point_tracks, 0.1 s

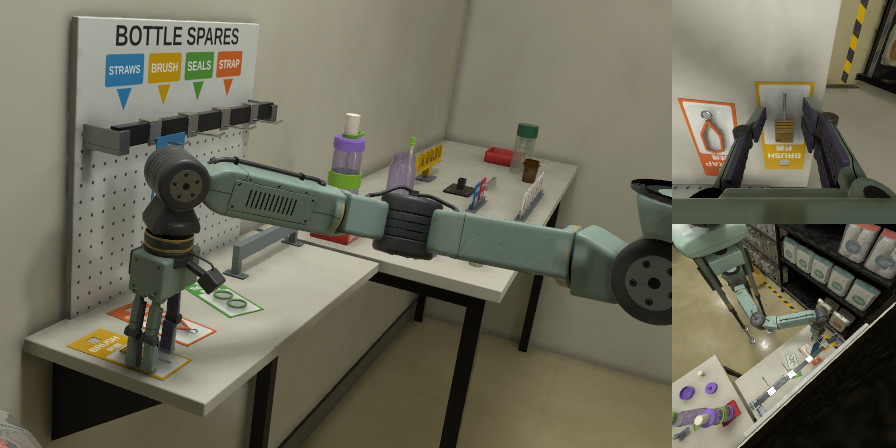R -247 169 1013, -19 93 31, -39 22 -89, 46. Base. Camera 508, 13 -95 -29
0: (164.5, 266.9, 0.975)
1: (168.4, 338.1, 1.042)
2: (139.3, 356.1, 0.984)
base: (0.000, 0.000, 0.000)

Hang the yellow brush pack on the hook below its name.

0: (164.7, 266.8, 0.975)
1: (167.3, 338.7, 1.040)
2: (140.7, 355.2, 0.986)
